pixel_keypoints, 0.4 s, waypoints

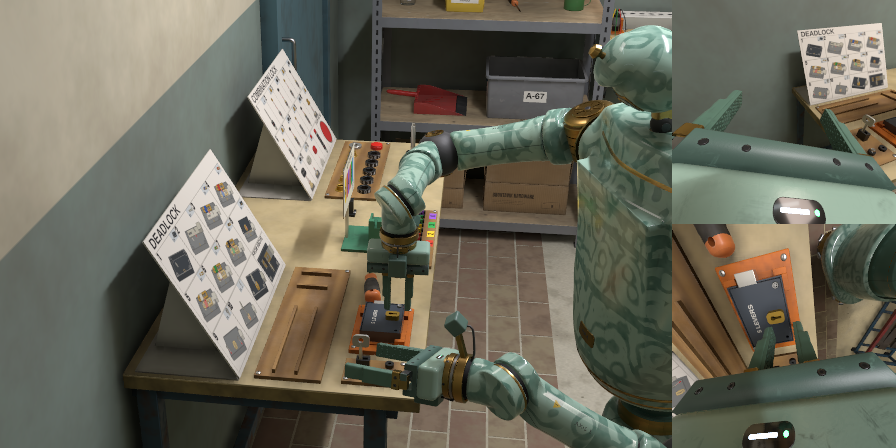R 114 145 1736, 1 89 45, 99 5 -12, 26. L 49 201 1375, -91 -11 40, 41 -12 90, 110. Base. Camera 966, -1 -90 -44

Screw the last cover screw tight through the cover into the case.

R559546478547637471569628485 L610723500548686500515719500 B500500500
